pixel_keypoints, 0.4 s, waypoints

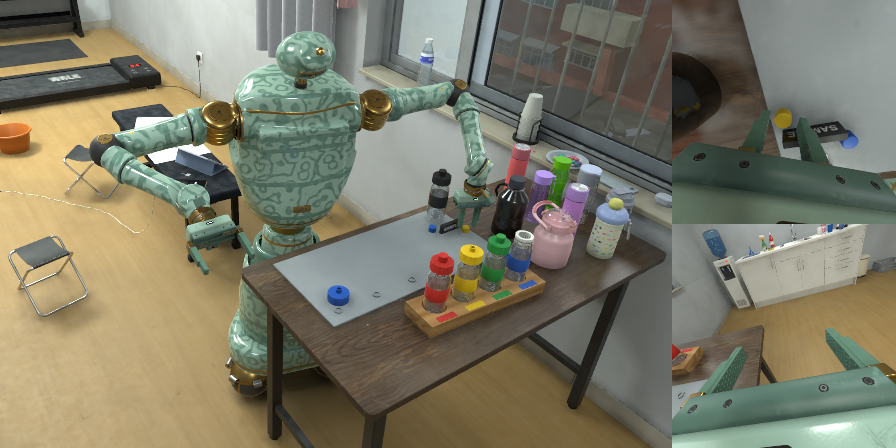R -255 88 1444, 53 70 -48, -82 27 -50, 110. L 431 -2 2000, -6 84 54, -98 6 -19, 38. Base. Camera 1840, 6 -84 -54

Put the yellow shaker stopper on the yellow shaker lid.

R371501500 L635454503 B500500500
